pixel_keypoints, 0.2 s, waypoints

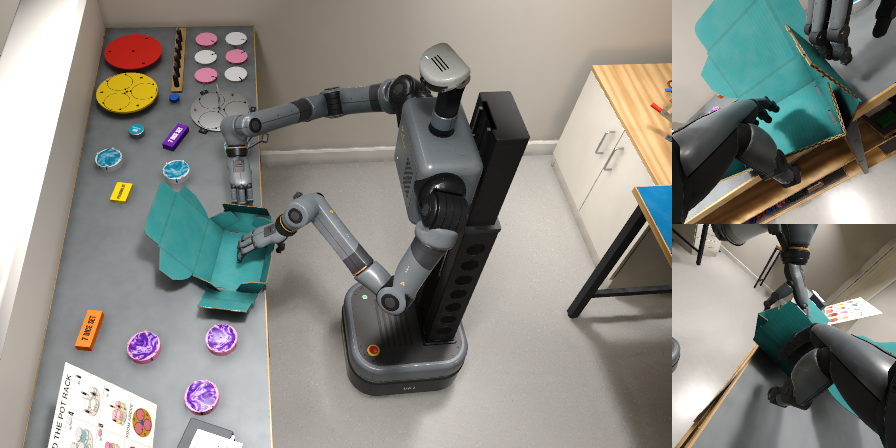R -276 -77 1929, -4 72 69, 15 69 -71, 45, tips 17 16 124, 26 78 125, 6 78 124, -15 78 121. L -203 78 1850, -2 61 79, 99 -7 9, 94, tips 19 -13 123, 31 -126 110, 6 -121 116, -20 -128 107. Base. Camera 2408, 5 -62 -79

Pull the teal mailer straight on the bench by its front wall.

R408416500409449502410474498t500495500i501506500m500506500r499505500 L433509494452547495410544492t498522499i499506504m500505503r501505504
